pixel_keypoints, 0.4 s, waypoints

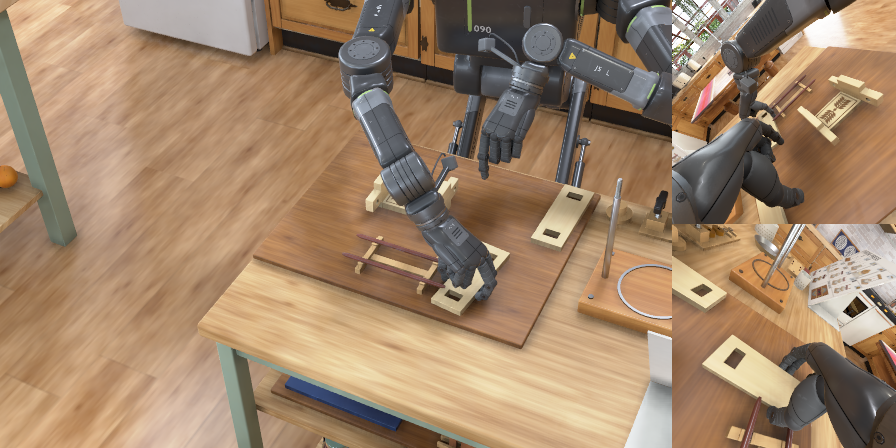R 221 101 1720, 6 75 66, 81 36 -47, 54, tips 15 11 124, 24 80 125, 6 80 125, -10 41 57, -22 41 52. L 294 -117 1820, 6 75 66, 62 -55 56, 49, tips 15 -3 125, 15 -90 126, 6 -44 74, -10 -40 66, -22 -39 60. Base. Camera 1251, -6 -75 -66

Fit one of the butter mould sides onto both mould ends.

R639497487620566485650586489t501512499i500495500m500495499r500501499l500500500 L663322500671388501649419499t500500500i500500500m500500500r500500500l500500500 B500500500
